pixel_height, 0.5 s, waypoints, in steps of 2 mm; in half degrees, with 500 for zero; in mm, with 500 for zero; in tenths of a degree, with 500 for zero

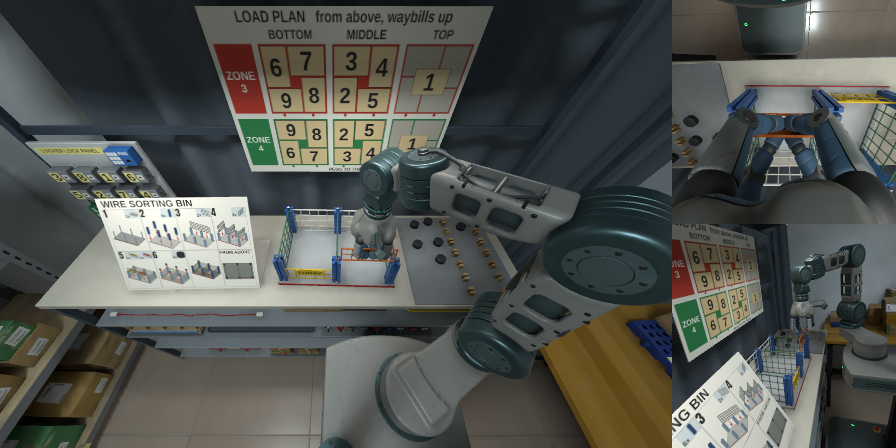R 89 510 339, 0 100 0, -69 0 72, 4, tips 0 -11 155, 11 0 156, 0 12 156, -11 0 156. Base. Camera 1552, 0 76 65, 100 0 0

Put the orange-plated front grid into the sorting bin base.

R368252517500500500496t500515491i474499482m500474482r524499484 B500500500
